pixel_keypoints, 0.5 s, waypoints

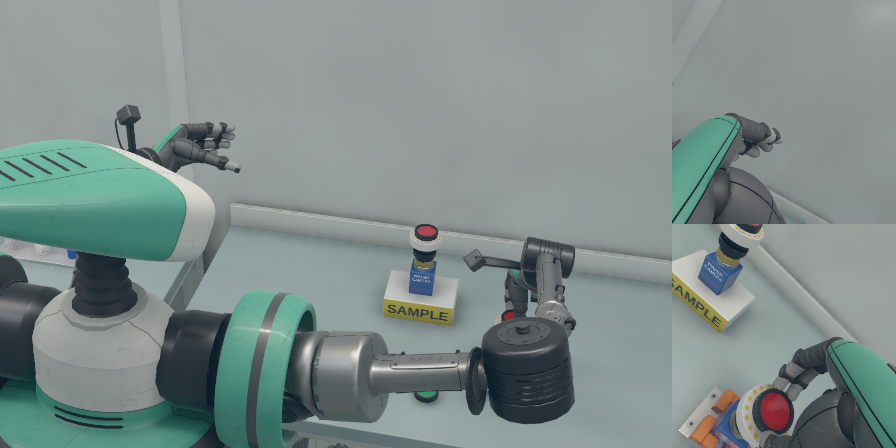R 295 150 1520, 0 83 56, 9 -56 83, 36, tips 15 21 124, 24 73 125, 7 71 125, -10 41 58, -21 40 53. L -170 -122 1497, 96 8 26, 17 57 -81, 96, tips 15 12 123, 21 -106 124, 4 -106 125, -13 -107 122, -28 -104 102. Base. Camera 1126, 1 -82 -57

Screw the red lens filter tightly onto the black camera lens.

R682544501666638510683624493t502515496i499492498m499493498r499502499l500502499 L320374500 B500500500
